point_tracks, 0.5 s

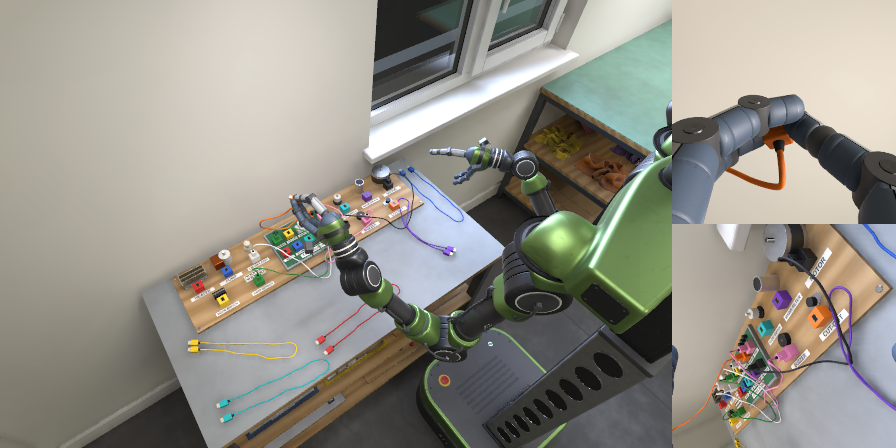R 361 -189 1357, -68 11 72, 65 53 54, 126, tips 0 -75 146, 12 74 146, -12 74 146. L -90 -53 991, -71 -59 38, 16 -67 -73, 0, tips 0 8 145, 12 3 142, -12 -16 147. Base. Camera 1995, -2 -61 -79
0: (479.8, 157.0, 1.270)
1: (433.8, 151.1, 1.317)
2: (456.5, 178.4, 1.396)
3: (0.000, -0.075, 0.146)
4: (0.012, 0.074, 0.146)
5: (-0.012, 0.074, 0.146)
10: (332.9, 230.9, 0.945)
11: (297.6, 198.0, 0.983)
12: (296.8, 203.9, 0.998)
13: (0.000, 0.008, 0.145)
14: (0.012, 0.003, 0.142)
15: (-0.012, -0.016, 0.147)
base: (0.000, 0.000, 0.000)

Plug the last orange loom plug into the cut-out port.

0: (479.8, 157.0, 1.270)
1: (433.8, 151.1, 1.317)
2: (456.6, 178.4, 1.396)
3: (0.000, -0.075, 0.145)
10: (352.1, 225.3, 0.948)
11: (329.5, 190.6, 1.016)
12: (328.8, 196.9, 1.030)
13: (0.000, -0.005, 0.139)
14: (0.012, 0.006, 0.140)
15: (-0.012, 0.007, 0.136)
